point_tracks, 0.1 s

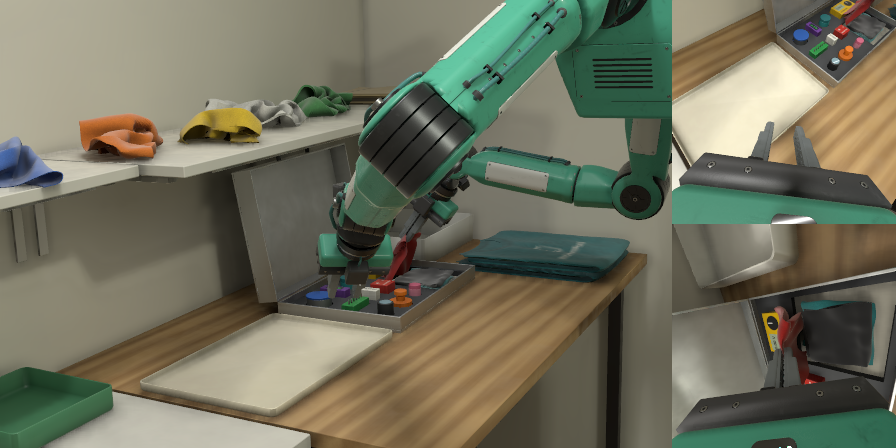R 156 24 2079, -49 75 44, 73 63 -26, 2. L 14 106 1536, -15 62 77, 98 1 19, 30. Base. Camera 585, -4 -98 -21
0: (435.3, 192.1, 2.026)
1: (402.2, 230.6, 2.082)
2: (409.8, 237.0, 2.077)
10: (355.9, 244.1, 1.443)
11: (358.4, 288.3, 1.540)
12: (328.3, 288.4, 1.531)
base: (0.000, 0.000, 0.000)

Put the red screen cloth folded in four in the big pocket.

0: (441.0, 195.9, 2.022)
1: (408.4, 235.1, 2.078)
2: (415.3, 240.9, 2.073)
10: (355.8, 244.1, 1.443)
11: (358.3, 288.2, 1.540)
12: (328.3, 288.3, 1.531)
